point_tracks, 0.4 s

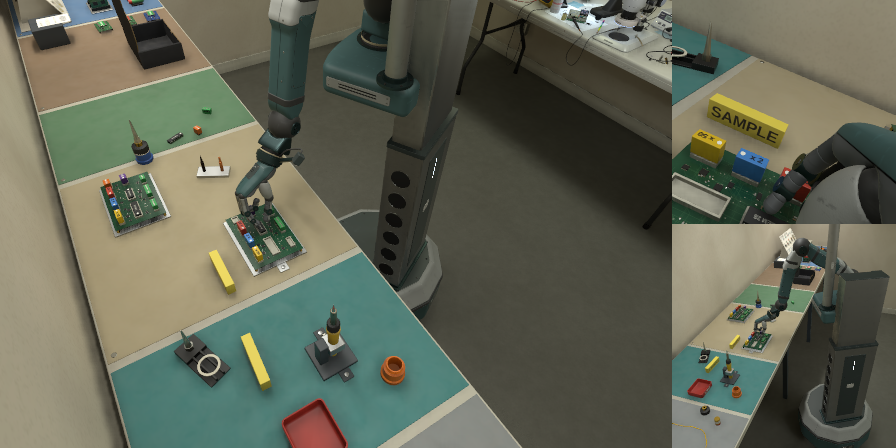R -184 -12 1080, 15 86 48, -90 33 -30, 3, tips 16 33 124, 21 58 125, 6 44 74. Base. Camera 849, 1 -66 -75
0: (247.2, 172.6, 1.022)
1: (263.9, 216.4, 1.083)
2: (255.0, 219.4, 1.076)
3: (0.016, 0.033, 0.124)
4: (0.021, 0.058, 0.125)
5: (0.006, 0.044, 0.074)
base: (0.000, 0.000, 0.000)

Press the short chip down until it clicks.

0: (249.5, 172.2, 1.027)
1: (265.9, 215.8, 1.088)
2: (257.2, 218.8, 1.081)
3: (0.016, 0.034, 0.124)
4: (0.021, 0.059, 0.125)
